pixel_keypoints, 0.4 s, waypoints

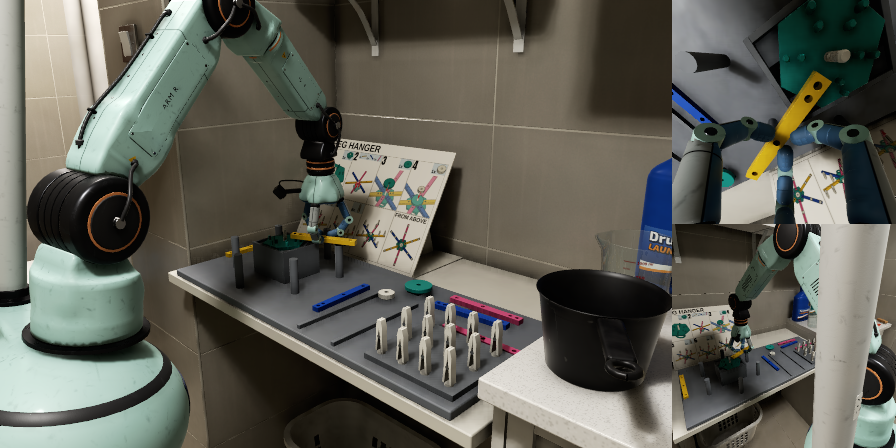R -27 34 1244, 3 95 31, 34 -30 89, 17, tips 0 -19 133, 12 9 132, -13 9 131. Base. Camera 479, -2 -96 -28

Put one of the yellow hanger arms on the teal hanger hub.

R485447502485529507489525497t500503499i498497498m502497498 B499500500
